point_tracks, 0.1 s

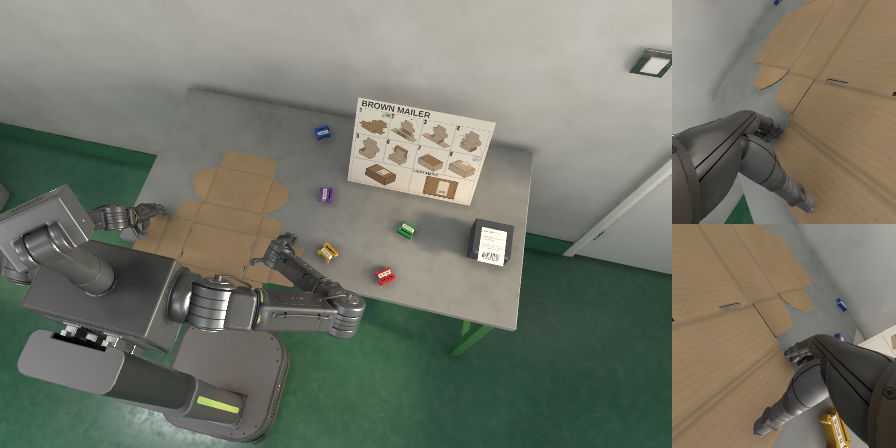R -159 97 1542, 10 52 85, 0 -85 52, 81, tips 13 -10 103, 18 89 104, 4 90 105, -11 90 102, -24 88 86. L -602 1 1598, -10 48 87, -49 74 -46, 81, tips 13 10 103, 18 -89 104, 4 -90 105, -11 -90 102, -24 -88 86. Base. Camera 2237, -3 -41 -91
0: (277.9, 234.5, 1.440)
1: (284.7, 267.4, 1.516)
2: (286.2, 239.6, 1.568)
3: (0.013, -0.010, 0.103)
4: (0.018, 0.089, 0.104)
5: (0.004, 0.090, 0.105)
6: (-0.011, 0.090, 0.102)
7: (-0.024, 0.088, 0.086)
10: (144.5, 205.0, 1.493)
11: (143.3, 234.8, 1.575)
12: (163.4, 212.4, 1.621)
13: (0.013, 0.010, 0.103)
14: (0.018, -0.089, 0.104)
15: (0.004, -0.090, 0.105)
16: (-0.011, -0.090, 0.102)
17: (-0.024, -0.088, 0.086)
base: (0.000, 0.000, 0.000)

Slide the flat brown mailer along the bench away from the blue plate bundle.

0: (278.0, 234.8, 1.443)
1: (284.7, 268.0, 1.517)
2: (286.2, 240.4, 1.570)
5: (0.004, 0.086, 0.106)
10: (144.9, 205.4, 1.495)
11: (143.2, 235.5, 1.576)
12: (163.4, 213.2, 1.623)
15: (0.004, -0.085, 0.106)
